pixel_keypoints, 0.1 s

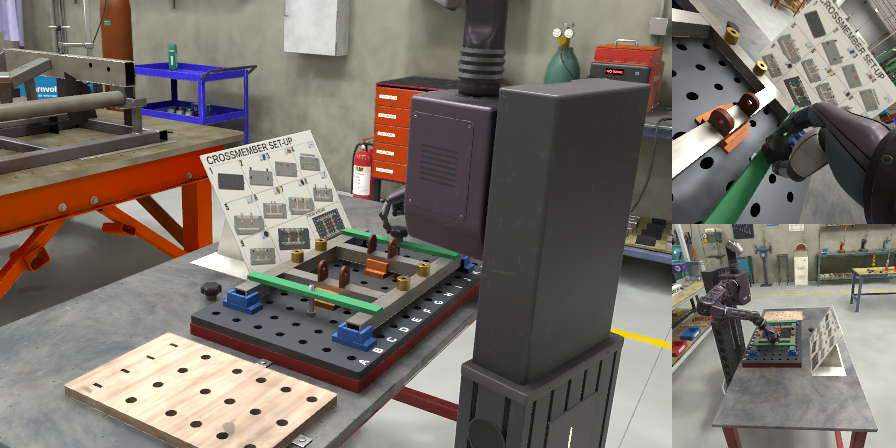R 139 11 1585, -3 95 31, -92 -15 36, 28, tips 6 19 103, 22 59 105, 6 60 105, -8 33 51, -18 33 46. Base. Camera 588, 3 -95 -31

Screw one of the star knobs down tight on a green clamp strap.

R565428500569508501554504498t514532488i496485495m499484494r500500499l500500498 B500500500
